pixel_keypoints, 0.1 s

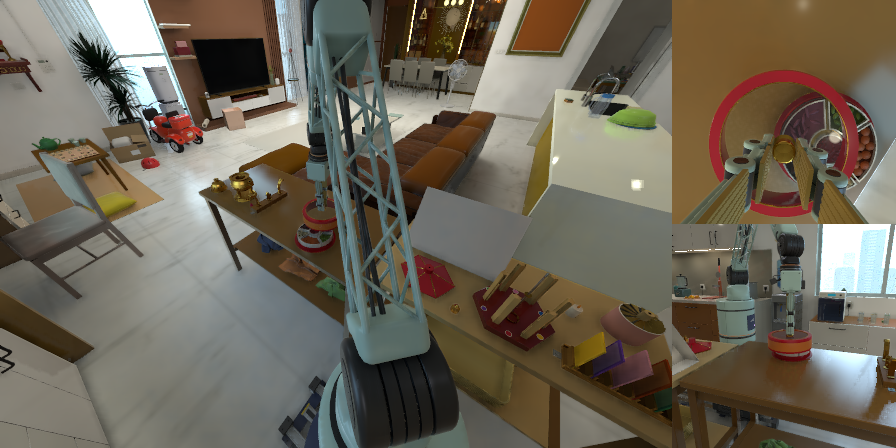R -66 -96 1104, 0 75 66, -28 63 -72, 27. Base. Camera 796, 0 -76 -64

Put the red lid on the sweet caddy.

R479445471481475467479480475
